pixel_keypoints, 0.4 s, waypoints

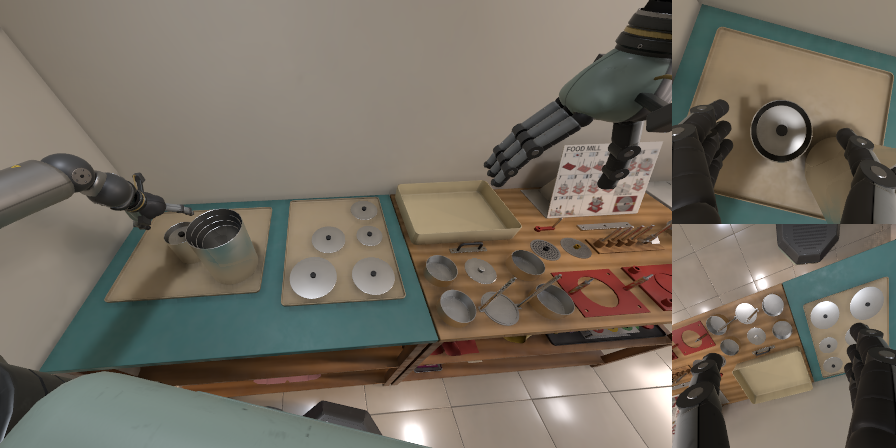R 311 -73 345, 0 68 74, -98 -14 13, 126, tips 0 -75 145, 23 74 147, 0 74 147, -23 74 147. L -537 -25 762, -12 22 97, 97 -19 16, 111, tips 0 66 146, 23 -63 147, 0 -63 147, -23 -63 147. Base. Camera 754, 0 -67 -74

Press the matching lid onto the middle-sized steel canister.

R787284500770431500660415500t500500500i500500500m500500500 L320444468362466467325475471t500489500i500517499m500517499r500517499 B500500500
